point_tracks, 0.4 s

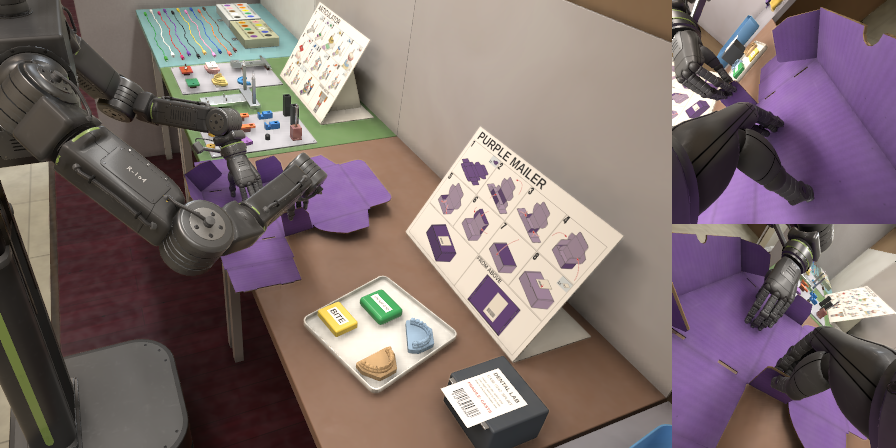R -106 -24 1268, -3 75 67, -27 -65 71, 0, tips 12 31 104, 18 41 104, 4 43 104, -11 44 103, -25 42 92. L -234 -53 1386, -4 81 58, -57 -50 65, 81, tips 14 7 103, 18 -89 104, 3 -90 105, -11 -90 102, -24 -87 86. Base. Camera 807, 6 -80 -59
0: (287.2, 170.0, 1.188)
1: (289.6, 215.3, 1.261)
2: (287.7, 209.8, 1.275)
3: (0.012, 0.031, 0.104)
4: (0.018, 0.041, 0.104)
5: (0.004, 0.043, 0.104)
6: (-0.011, 0.044, 0.103)
7: (-0.025, 0.042, 0.092)
10: (238.0, 159.3, 1.316)
11: (231.9, 192.3, 1.419)
12: (250.4, 211.4, 1.353)
13: (0.014, 0.007, 0.103)
14: (0.018, -0.089, 0.104)
15: (0.003, -0.090, 0.105)
16: (-0.011, -0.090, 0.102)
17: (-0.024, -0.087, 0.086)
base: (0.000, 0.000, 0.000)

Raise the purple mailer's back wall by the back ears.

0: (257.7, 176.7, 1.178)
1: (277.2, 217.7, 1.255)
2: (275.5, 212.1, 1.269)
3: (0.014, 0.049, 0.097)
4: (0.017, 0.035, 0.102)
5: (0.004, 0.041, 0.103)
6: (-0.010, 0.041, 0.102)
7: (-0.022, 0.041, 0.091)
10: (238.2, 161.5, 1.319)
11: (231.5, 193.6, 1.422)
12: (249.8, 213.3, 1.358)
14: (0.018, -0.090, 0.104)
15: (0.003, -0.084, 0.107)
17: (-0.023, -0.088, 0.085)
